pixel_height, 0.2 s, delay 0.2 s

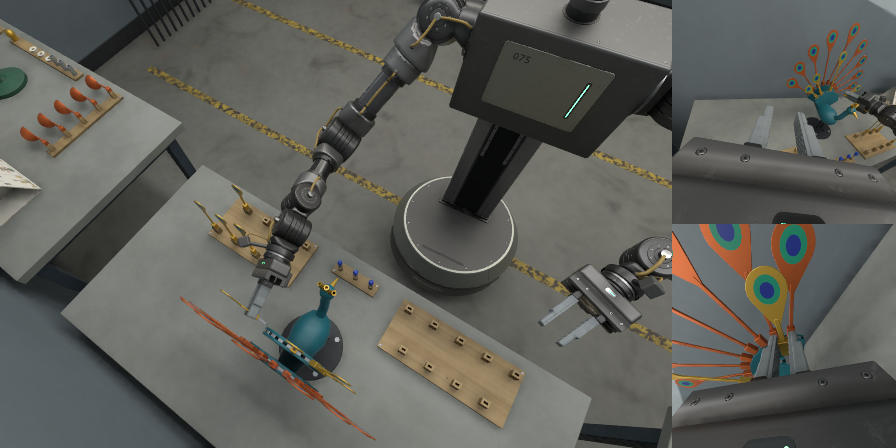R -215 820 187, -40 12 -91, -49 81 32, 13. L 357 685 120, -83 20 -53, -54 0 84, 30. Base. Camera 1031, -3 90 44, 100 4 0

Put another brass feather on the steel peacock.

R249316213499501498495 L554329346 B500500500
